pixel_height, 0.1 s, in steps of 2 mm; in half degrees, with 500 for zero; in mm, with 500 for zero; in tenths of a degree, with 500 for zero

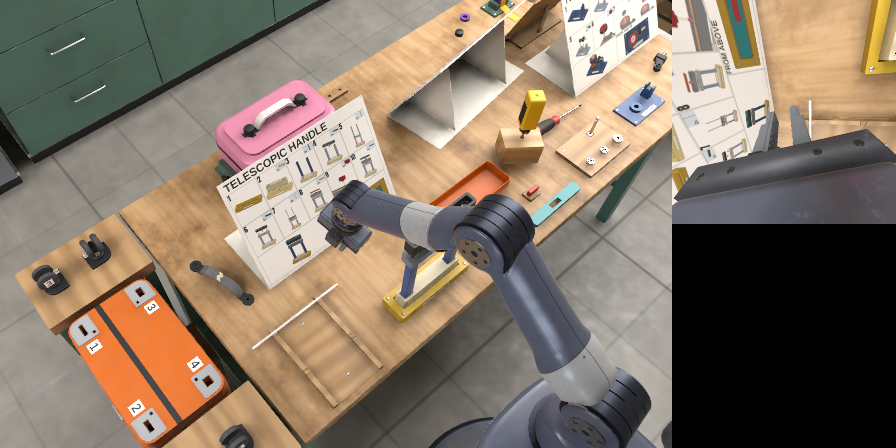R 0 1219 747, -14 97 20, 75 23 -61, 20. Base. Camera 2189, 0 84 55, 100 0 0

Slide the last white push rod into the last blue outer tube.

R336258465483513491500 B500500500
